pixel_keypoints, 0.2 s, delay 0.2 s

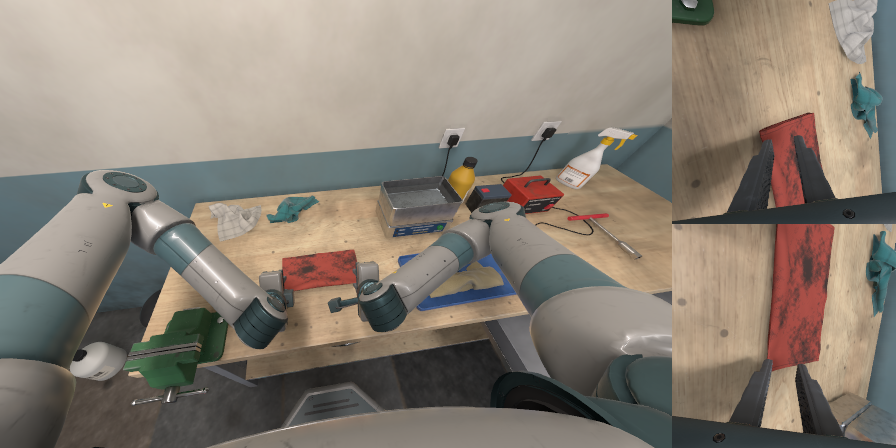R 64 163 672, -8 4 100, -5 -100 4, 31. L -156 179 653, -10 3 99, -10 -99 2, 28. Base. Head -8 48. Camera 1581, 0 -67 -75

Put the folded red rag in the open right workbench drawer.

R521577499514587491517557503 L428575506437556509438584498 B500500500
